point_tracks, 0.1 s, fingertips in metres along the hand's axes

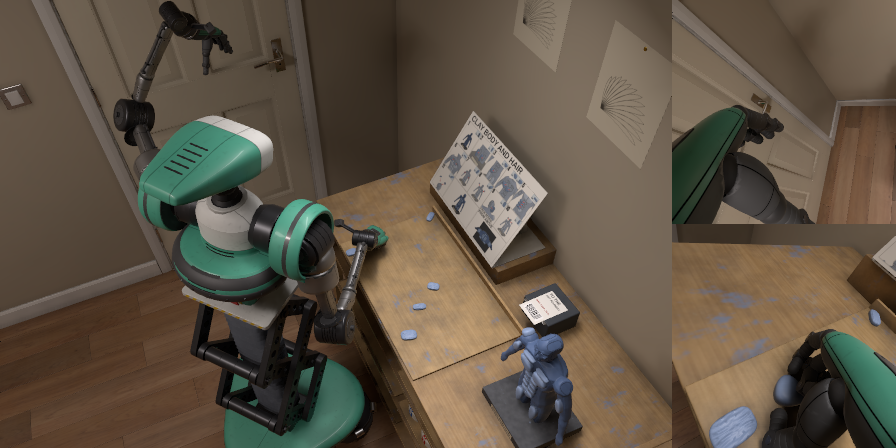R 106 78 2113, -13 56 82, 54 -66 53, 25, tips 16 19 106, 16 75 107, 7 44 74, -10 40 66, -21 39 60. L -348 -481 1828, 9 67 74, -47 68 -56, 96, tips 15 12 123, 21 -106 124, 4 -106 125, -13 -107 122, -28 -104 102. Base. Camera 1633, -9 -67 -74
0: (372.3, 226.5, 2.014)
1: (362.7, 250.5, 2.101)
2: (369.5, 241.5, 2.125)
3 thumb: (0.016, 0.019, 0.106)
4 index: (0.016, 0.075, 0.107)
5 middle: (0.007, 0.044, 0.074)
6 ring: (-0.010, 0.040, 0.066)
7 little: (-0.021, 0.039, 0.060)
10: (206.7, 22.3, 1.739)
11: (204.9, 70.0, 1.795)
12: (227.6, 48.9, 1.860)
13 thumb: (0.015, 0.012, 0.123)
14 index: (0.021, -0.106, 0.124)
15 middle: (0.004, -0.106, 0.125)
16 ring: (-0.013, -0.107, 0.122)
17 little: (-0.028, -0.104, 0.102)
base: (0.000, 0.000, 0.000)

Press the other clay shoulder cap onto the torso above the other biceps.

0: (372.3, 227.6, 2.018)
1: (362.7, 251.5, 2.105)
2: (369.5, 242.5, 2.129)
6 ring: (-0.010, 0.040, 0.065)
10: (206.6, 22.3, 1.739)
11: (204.8, 70.0, 1.795)
12: (227.5, 48.8, 1.860)
